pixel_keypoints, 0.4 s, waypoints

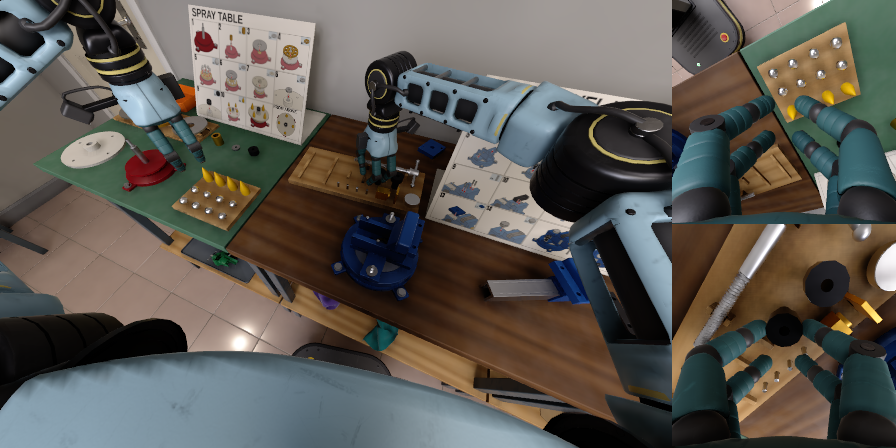R 94 -127 568, 0 56 83, 36 77 -52, 27, tips 19 -21 131, 19 22 131, -19 18 131, -19 -19 131. L -277 -126 412, 0 56 83, -66 -63 42, 16, tips 19 17 131, 19 -16 131, -19 -16 131, -19 16 131. Base. Camera 454, 0 -56 -83

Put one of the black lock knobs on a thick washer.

R545351475534412472539424487t500516495i500479492m500481492r500518493 L302293500347391497353403502t499499500i500500499m500499500r500500499 B500500500
